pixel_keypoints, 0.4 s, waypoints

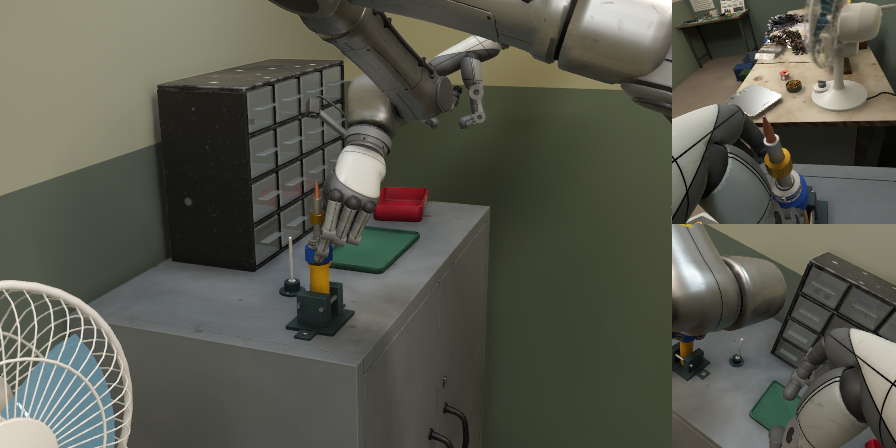R 171 -149 1229, -4 100 6, -97 -5 22, 15, tips 16 28 122, 17 73 124, 6 47 80, -11 44 71. L -22 34 1093, -37 89 25, -7 -30 95, 17, tips 15 -27 133, 17 -74 135, 7 -47 73, -11 -44 65. Base. Camera 1364, -2 -95 -30

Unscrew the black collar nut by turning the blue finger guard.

R614234500621354500600353500t500500500i500500500m501500501r500501500 L499413536475540493490544514t504462485i506538483m500500495r500499496 B500500500
